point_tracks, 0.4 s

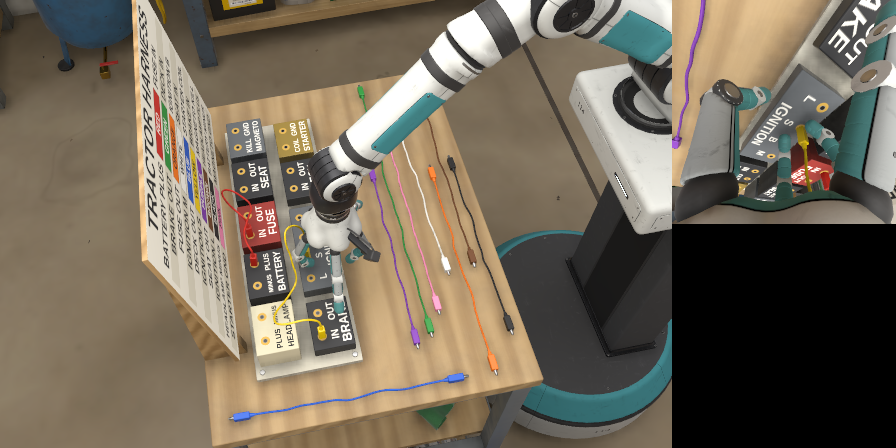R -12 56 1296, -4 53 84, -99 -16 5, 60, tips 0 -38 147, 113 -37 129, 21 32 147, -22 31 147, -112 -36 130. Base. Camera 1171, -5 -55 -84
0: (330.8, 218.2, 1.195)
1: (349.7, 256.5, 1.294)
2: (307.3, 249.4, 1.298)
3: (0.000, -0.038, 0.147)
4: (0.113, -0.037, 0.129)
5: (0.021, 0.032, 0.147)
6: (-0.022, 0.031, 0.147)
7: (-0.112, -0.036, 0.130)
base: (0.000, 0.000, 0.000)

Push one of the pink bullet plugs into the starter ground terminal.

0: (331.9, 215.1, 1.186)
1: (350.8, 253.9, 1.285)
2: (308.2, 246.8, 1.289)
4: (0.113, -0.036, 0.129)
5: (0.023, 0.031, 0.146)
7: (-0.114, -0.037, 0.129)
